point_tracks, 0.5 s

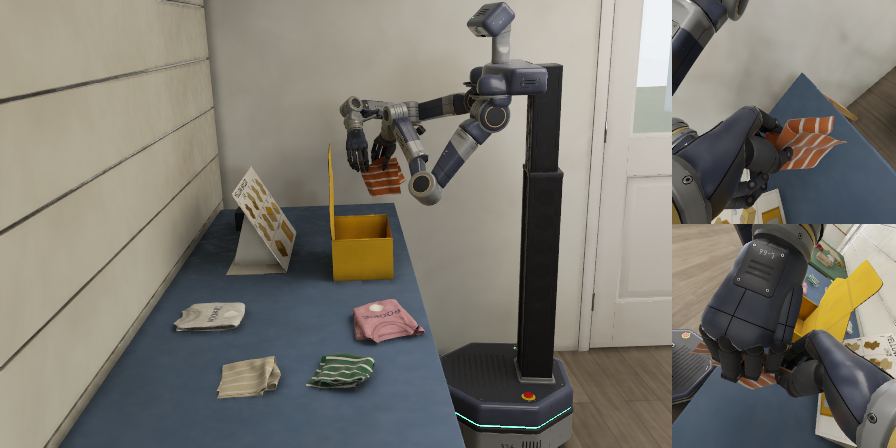R 106 -204 2346, 18 94 28, -2 29 -96, 2, tips 16 42 123, 21 58 125, 4 60 124, -13 55 121, -27 57 109. L 173 -206 2344, -21 93 29, -4 29 -96, 2, tips 16 -42 123, 21 -58 125, 4 -59 124, -13 -56 122, -27 -57 109. Base. Camera 728, -4 -96 -29
0: (358.7, 134.0, 2.312)
1: (364.4, 165.9, 2.356)
2: (364.5, 167.2, 2.335)
3: (0.016, 0.042, 0.123)
4: (0.021, 0.058, 0.125)
5: (0.004, 0.060, 0.124)
6: (-0.013, 0.055, 0.121)
7: (-0.027, 0.057, 0.109)
10: (390.9, 133.8, 2.309)
11: (383.1, 166.7, 2.334)
12: (382.9, 165.5, 2.354)
13: (0.016, -0.042, 0.123)
14: (0.021, -0.058, 0.125)
15: (0.004, -0.059, 0.124)
16: (-0.013, -0.056, 0.122)
17: (-0.027, -0.057, 0.109)
base: (0.000, 0.000, 0.000)

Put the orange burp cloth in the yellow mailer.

0: (358.3, 134.5, 2.314)
1: (364.0, 166.4, 2.357)
2: (364.1, 167.6, 2.338)
3: (0.016, 0.049, 0.120)
4: (0.021, 0.052, 0.123)
5: (0.004, 0.058, 0.124)
10: (390.8, 133.6, 2.309)
11: (382.9, 166.5, 2.334)
12: (382.7, 165.4, 2.354)
13: (0.016, -0.048, 0.120)
14: (0.021, -0.053, 0.123)
15: (0.004, -0.058, 0.124)
16: (-0.013, -0.055, 0.121)
